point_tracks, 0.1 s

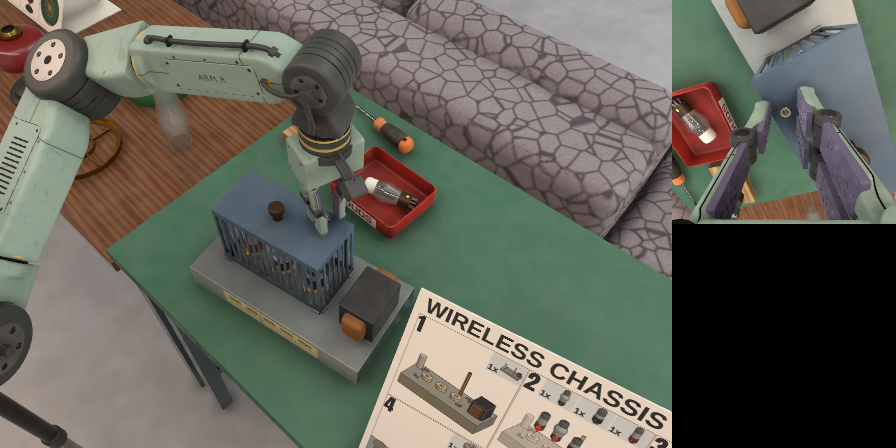R -11 -18 797, 1 59 81, -88 40 -27, 22. Base. Camera 833, -2 -59 -81
0: (324.7, 152.3, 0.700)
1: (340.0, 204.7, 0.803)
2: (314.0, 216.2, 0.791)
base: (0.000, 0.000, 0.000)

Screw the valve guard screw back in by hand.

0: (324.6, 151.7, 0.701)
1: (332.0, 205.9, 0.802)
2: (321.9, 213.9, 0.794)
